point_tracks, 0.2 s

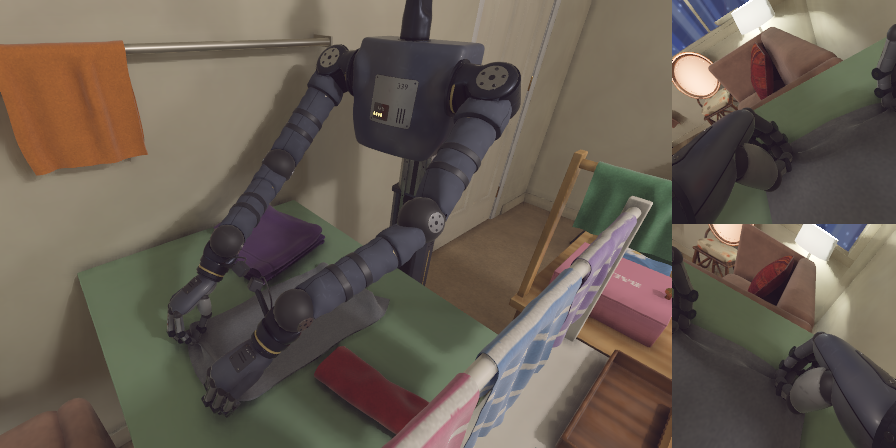R -309 249 767, 2 95 32, -76 22 -61, 0, tips 17 46 119, 21 55 123, 4 59 124, -12 59 122, -28 61 110. L -206 316 665, -24 77 59, 75 -23 62, 0, tips 16 -47 118, 20 -60 124, 4 -62 123, -12 -62 121, -27 -64 109. Base. Camera 1441, 3 -85 -53
0: (186.0, 288.0, 0.729)
1: (198.9, 334.7, 0.773)
2: (189.8, 338.6, 0.761)
3: (0.017, 0.046, 0.119)
4: (0.021, 0.055, 0.123)
5: (0.004, 0.059, 0.124)
6: (-0.012, 0.059, 0.122)
7: (-0.028, 0.061, 0.110)
10: (230.7, 353.9, 0.595)
11: (231.4, 386.2, 0.671)
12: (221.4, 391.7, 0.659)
13: (0.016, -0.047, 0.118)
14: (0.020, -0.060, 0.124)
15: (0.004, -0.062, 0.123)
16: (-0.012, -0.062, 0.121)
17: (-0.027, -0.064, 0.109)
base: (0.000, 0.000, 0.000)

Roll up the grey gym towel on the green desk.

0: (186.3, 288.2, 0.729)
1: (198.2, 335.4, 0.772)
2: (189.0, 339.1, 0.759)
3: (0.019, 0.062, 0.111)
4: (0.020, 0.045, 0.119)
5: (0.004, 0.053, 0.122)
6: (-0.012, 0.057, 0.122)
7: (-0.027, 0.058, 0.110)
10: (231.1, 354.1, 0.595)
11: (230.6, 387.0, 0.670)
12: (220.6, 392.4, 0.658)
13: (0.018, -0.061, 0.112)
14: (0.020, -0.045, 0.119)
15: (0.004, -0.056, 0.122)
16: (-0.012, -0.059, 0.121)
17: (-0.027, -0.061, 0.109)
